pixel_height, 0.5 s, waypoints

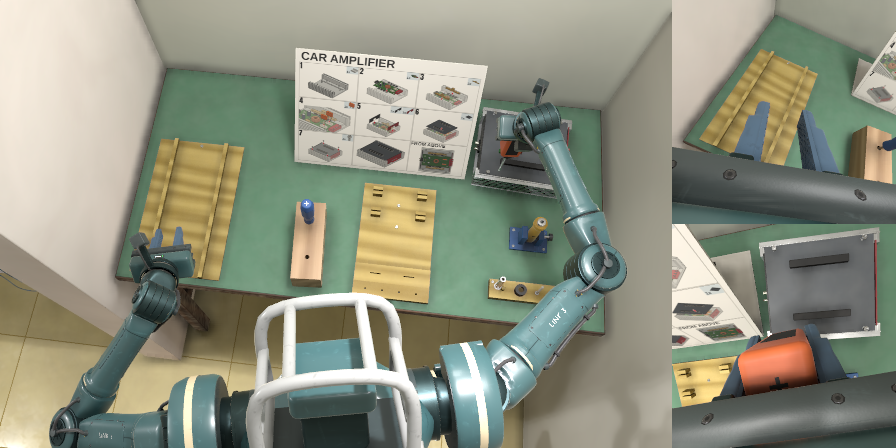R 371 1312 704, 2 93 37, 100 0 -6, 42. L -355 1257 455, -9 58 81, 99 0 12, 30. Base. Camera 1539, -1 93 35, 100 2 0

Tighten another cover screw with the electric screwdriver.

R560144238500506498490 L168234282 B500500500
